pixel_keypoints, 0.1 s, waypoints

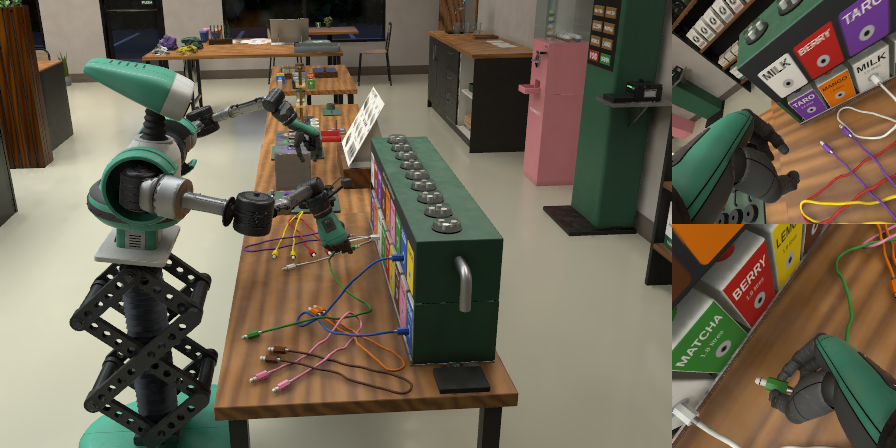R 38 70 2075, 36 53 77, 27 73 -63, 5, tips 17 32 123, 16 59 125, 6 45 62, -10 43 55, -22 42 50. L -90 -217 2289, 2 94 35, -98 9 -20, 13, tips 15 -27 124, 15 -67 126, 6 -43 74, -10 -41 66, -22 -40 59. Base. Camera 875, -2 -93 -36

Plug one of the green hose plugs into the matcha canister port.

R505506507523533502525540505t503512496i502487495m500500501r500500500l500500500 L471347500465402499478400500t500500500i500499499m500500500r500500500l500500500 B500500500
